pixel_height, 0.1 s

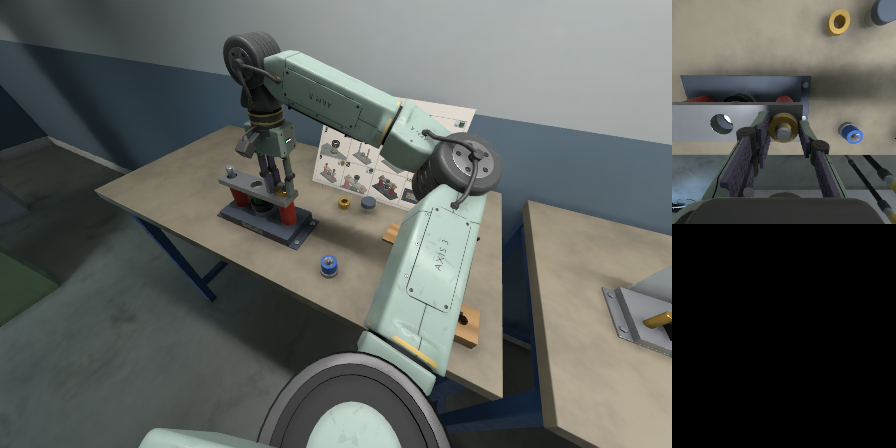R -130 320 439, 0 100 0, 89 0 -46, 36. Base. Head 10 46. Camera 471, 0 72 70, 100 0 0

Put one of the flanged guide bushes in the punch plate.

R281186146500500501491 B500500500
